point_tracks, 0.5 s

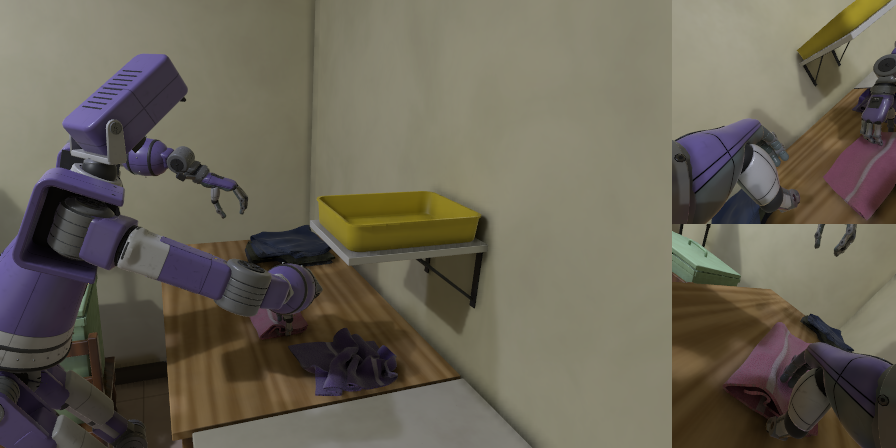R -146 287 1411, -9 89 44, -36 -44 82, 52, tips 15 13 124, 21 80 125, 4 80 125, -12 81 122. L -329 -38 1565, 22 92 32, -97 24 -4, 42, tips 15 -18 124, 21 -76 125, 4 -76 125, -13 -77 122. Base. Camera 731, 4 -95 -30
0: (285.9, 288.2, 1.359)
1: (287.3, 331.1, 1.382)
2: (280.6, 315.8, 1.441)
3: (0.015, 0.013, 0.124)
4: (0.021, 0.080, 0.125)
5: (0.004, 0.080, 0.125)
6: (-0.012, 0.081, 0.122)
10: (220.1, 175.0, 1.526)
11: (221.7, 213.5, 1.564)
12: (240.9, 208.7, 1.566)
13: (0.015, -0.018, 0.124)
14: (0.021, -0.076, 0.125)
15: (0.004, -0.076, 0.125)
16: (-0.013, -0.077, 0.122)
base: (0.000, 0.000, 0.000)

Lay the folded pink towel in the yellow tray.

0: (285.6, 290.3, 1.361)
1: (287.1, 333.1, 1.384)
2: (280.3, 317.7, 1.444)
10: (220.1, 175.1, 1.526)
11: (221.7, 213.5, 1.564)
12: (240.9, 208.7, 1.566)
13: (0.015, -0.019, 0.124)
